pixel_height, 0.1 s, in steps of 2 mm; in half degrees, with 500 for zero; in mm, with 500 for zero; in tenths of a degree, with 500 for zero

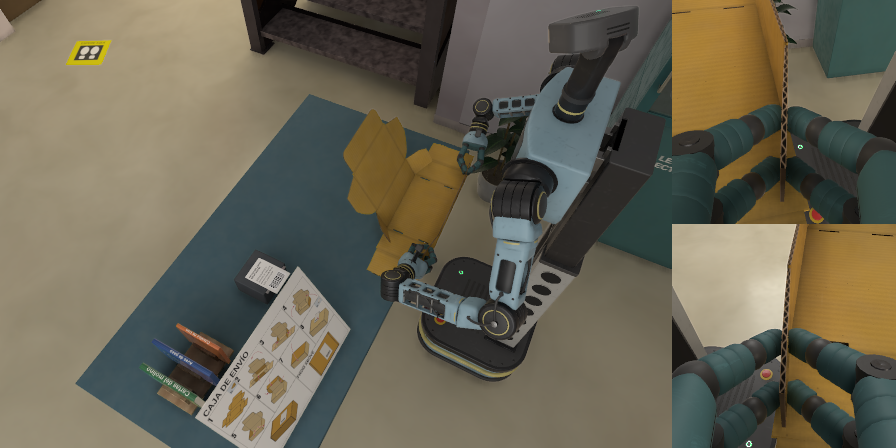R 408 1291 1041, -30 45 -84, -95 -2 32, 0, tips 18 -5 131, 19 8 131, -19 7 131, -19 -6 130. L 232 1291 715, 55 45 70, 78 2 -62, 0, tips 18 7 129, 19 -6 131, -19 -7 130, -19 6 130. Base. Camera 2121, -3 84 54, 100 4 0

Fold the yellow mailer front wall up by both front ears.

R463169416507479513500t500517491i501469478m501467476r501521488 L423250416507521512500t499488494i501529480m501532475r501476486 B500500500
